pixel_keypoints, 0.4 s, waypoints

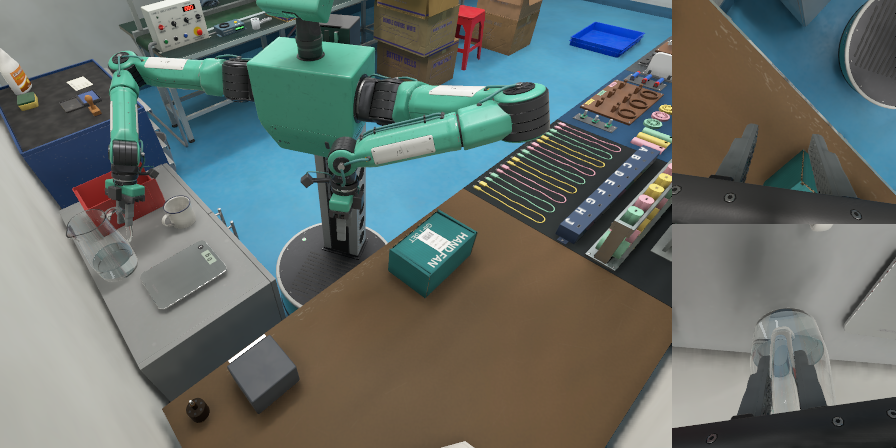R -647 -10 1205, -17 94 31, 91 27 -32, 21. L 22 12 1014, 1 79 61, 26 -60 76, 50. Base. Camera 931, -5 -69 -72

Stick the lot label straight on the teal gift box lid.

R290437500286492498294496501 L507447500511494500504518500 B500500500
